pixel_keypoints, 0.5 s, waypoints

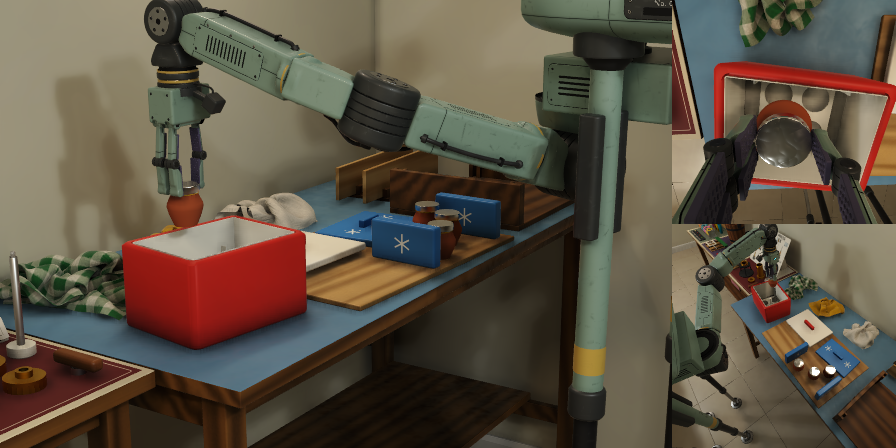R -236 -68 1736, 2 97 26, 60 -22 77, 47. Base. Camera 596, -2 -97 -25

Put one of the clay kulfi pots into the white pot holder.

R339319497329439497357428496 B500500500
